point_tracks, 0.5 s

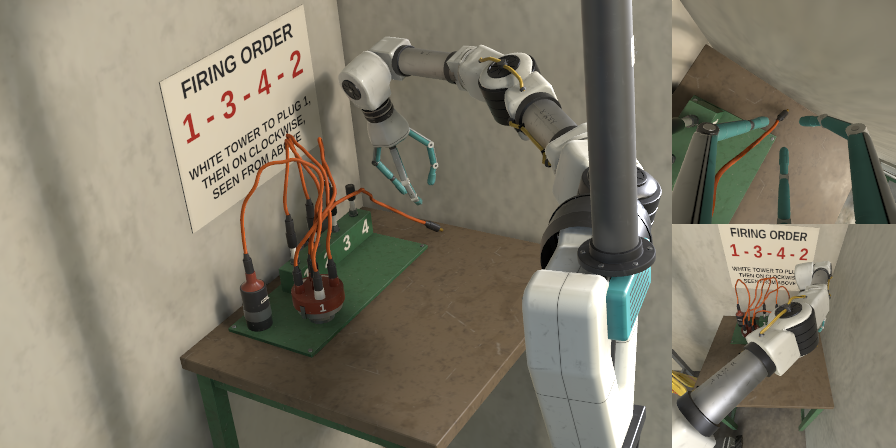R 168 -71 2175, 40 71 58, 79 5 -61, 53, tips 0 -33 200, 29 17 199, -29 17 200. Base. Camera 1125, -13 -87 -48
0: (394.9, 145.1, 2.105)
1: (401.3, 188.4, 2.197)
2: (431.1, 189.4, 2.152)
3: (0.000, -0.033, 0.200)
4: (0.029, 0.017, 0.199)
5: (-0.029, 0.017, 0.200)
base: (0.000, 0.000, 0.000)

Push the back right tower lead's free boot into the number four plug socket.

0: (398.2, 162.3, 2.128)
1: (405.7, 204.2, 2.220)
2: (435.5, 204.3, 2.175)
5: (-0.029, 0.017, 0.199)
